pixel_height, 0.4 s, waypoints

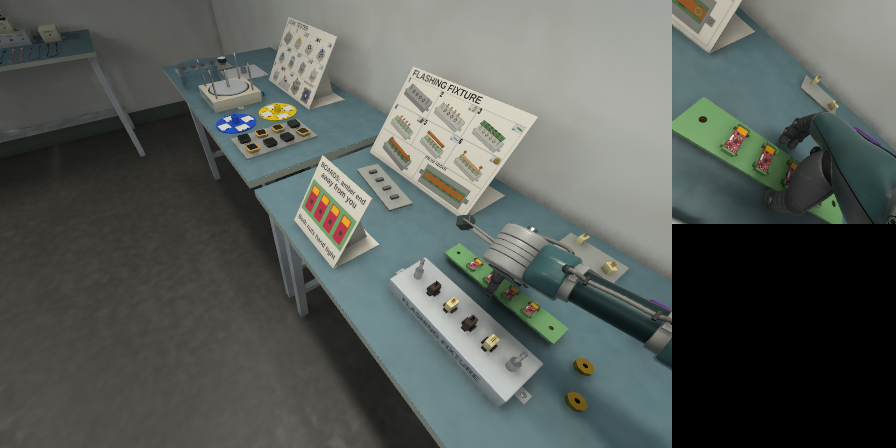R 359 555 367, 3 100 1, 83 -3 56, 63, tips 15 7 124, 23 85 126, 6 86 125, -10 40 64, -22 40 58. Base. Camera 595, 0 71 70, 100 0 0

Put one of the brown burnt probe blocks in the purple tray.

R504277056500500500499t500500500i500500500r500500501l501500501 B500500500
